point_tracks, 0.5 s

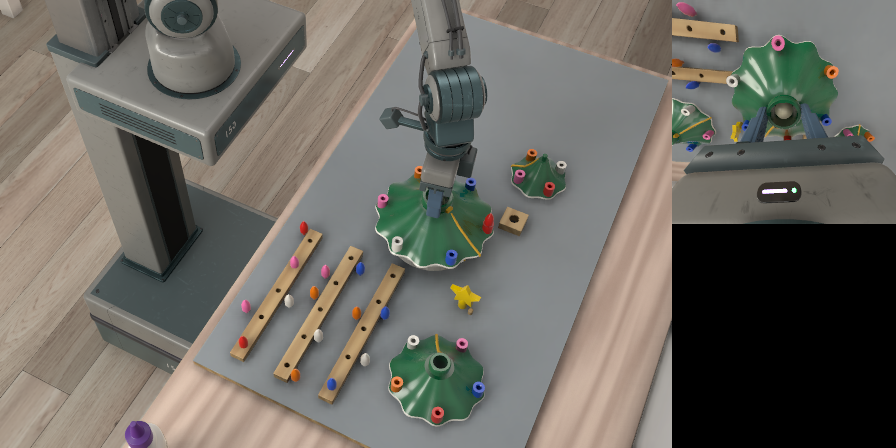R 159 -44 1310, 0 58 81, 29 -78 56, 47. Base. Camera 1155, 0 -58 -81
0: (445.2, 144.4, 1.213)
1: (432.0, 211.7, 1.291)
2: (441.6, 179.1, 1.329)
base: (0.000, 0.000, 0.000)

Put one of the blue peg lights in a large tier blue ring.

0: (445.1, 141.7, 1.208)
1: (430.8, 213.1, 1.282)
2: (442.5, 173.2, 1.328)
